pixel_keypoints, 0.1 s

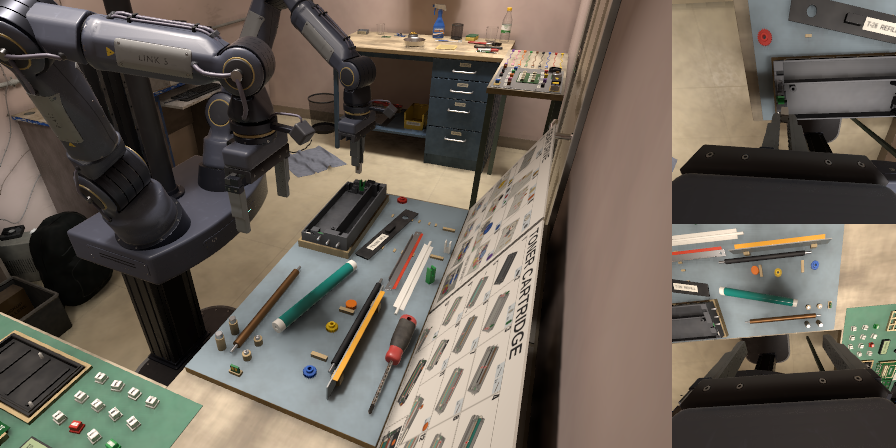R -118 -29 730, 2 83 55, -42 51 -75, 110. L 56 -168 1165, 3 83 55, -53 48 -70, 11. Base. Camera 636, -2 -83 -55

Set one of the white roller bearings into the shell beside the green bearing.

R419370500448446500405502500 L513340514511409515515403511 B500500500
